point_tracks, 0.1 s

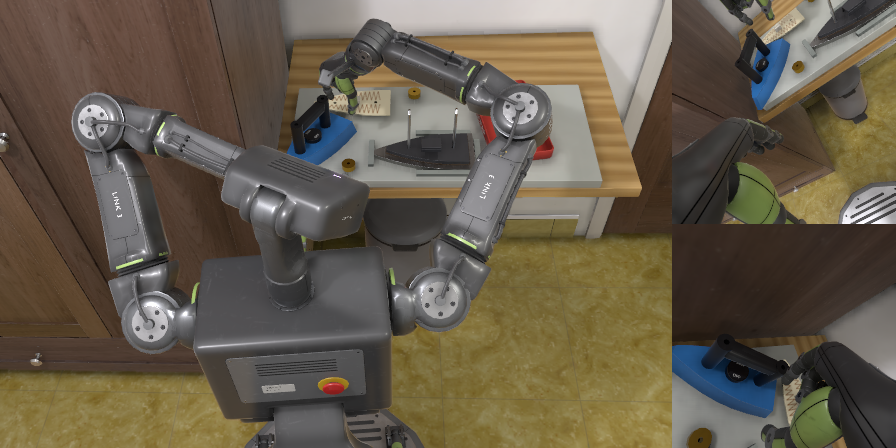R 11 -250 1401, 12 60 79, -65 -56 52, 31, tips 15 16 125, 15 81 125, 6 44 74, -10 40 66, -22 39 60. L -61 10 1227, 7 73 68, 4 68 -73, 96, tips 15 12 123, 21 -106 124, 4 -106 125, -13 -107 122, -28 -104 102. Base. Camera 1074, -7 -64 -77
0: (333.3, 54.3, 1.305)
1: (348.4, 106.7, 1.387)
2: (332.2, 95.0, 1.414)
3: (0.015, 0.016, 0.125)
4: (0.015, 0.081, 0.125)
5: (0.006, 0.044, 0.074)
6: (-0.010, 0.040, 0.066)
7: (-0.022, 0.039, 0.060)
10: (293.1, 176.8, 1.145)
11: (300.8, 251.5, 1.185)
12: (300.8, 207.0, 1.270)
13: (0.015, 0.012, 0.123)
14: (0.021, -0.106, 0.124)
15: (0.004, -0.106, 0.125)
16: (-0.013, -0.107, 0.122)
17: (-0.028, -0.104, 0.102)
base: (0.000, 0.000, 0.000)

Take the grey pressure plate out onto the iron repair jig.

0: (350.6, 59.3, 1.306)
1: (364.2, 109.7, 1.390)
2: (353.9, 99.6, 1.412)
3: (0.016, 0.028, 0.123)
4: (0.016, 0.068, 0.123)
5: (0.006, 0.044, 0.072)
6: (-0.010, 0.041, 0.064)
7: (-0.021, 0.040, 0.058)
10: (293.0, 176.8, 1.145)
11: (300.7, 251.5, 1.185)
12: (300.8, 206.9, 1.270)
